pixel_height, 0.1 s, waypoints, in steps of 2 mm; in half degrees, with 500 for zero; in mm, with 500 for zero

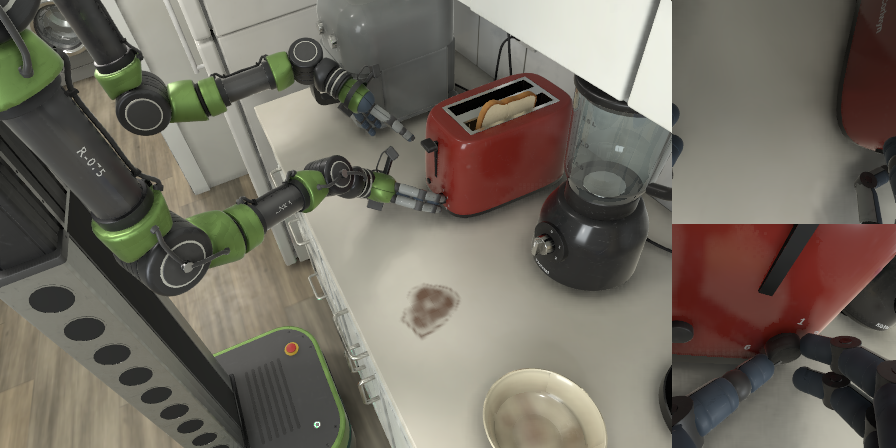R 85 689 683, 92 36 -16, 9 -58 -81, 13, tips 0 -15 144, 12 18 146, -12 12 145. L 11 634 867, 55 84 -2, 49 -34 -80, 126, tips 0 75 145, 12 -74 147, -12 -74 147. Camera 1623, -13 72 68, 99 17 0

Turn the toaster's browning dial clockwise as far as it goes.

R434201467509500504487t500509498i500489497m500496499 L389130494
